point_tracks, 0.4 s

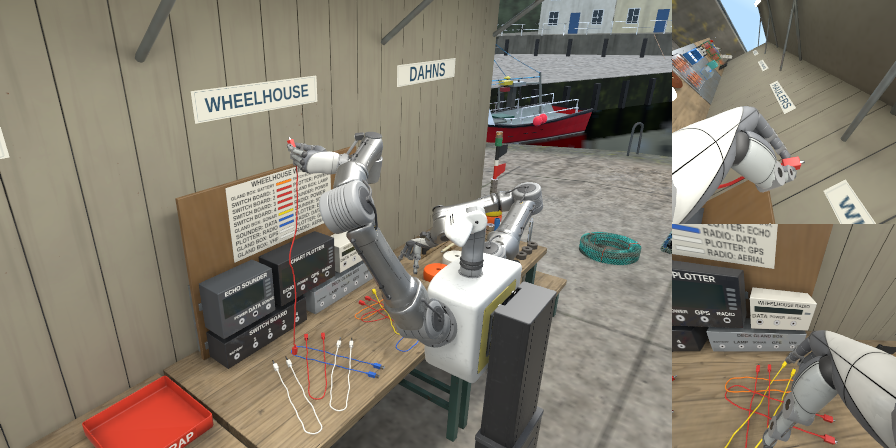R 293 170 1964, -36 91 19, -40 -34 85, 71, tips 9 -10 133, 17 108 136, 7 47 81, -11 44 71. L -127 -229 1398, -71 -43 56, 69 -29 66, 4, tips 16 -35 134, 17 -60 135, 7 -49 67, -11 -47 60. Base. Camera 1168, -3 -92 -38
0: (416.7, 237.6, 1.941)
1: (411.2, 268.3, 1.926)
2: (399.7, 259.3, 2.003)
3: (0.009, -0.010, 0.133)
4: (0.017, 0.108, 0.136)
5: (0.007, 0.047, 0.081)
6: (-0.011, 0.044, 0.071)
10: (320.4, 159.9, 1.331)
11: (295.3, 145.0, 1.406)
12: (289.3, 146.4, 1.390)
13: (0.016, -0.035, 0.134)
14: (0.017, -0.060, 0.135)
15: (0.007, -0.049, 0.067)
16: (-0.011, -0.047, 0.060)
base: (0.000, 0.000, 0.000)

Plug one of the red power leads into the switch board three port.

0: (416.7, 237.6, 1.940)
1: (411.3, 268.3, 1.924)
2: (399.7, 259.3, 2.002)
4: (0.017, 0.112, 0.134)
5: (0.007, 0.047, 0.080)
10: (307.7, 166.0, 1.274)
11: (281.3, 150.2, 1.346)
12: (275.9, 151.5, 1.333)
13: (0.013, -0.055, 0.127)
14: (0.021, -0.042, 0.127)
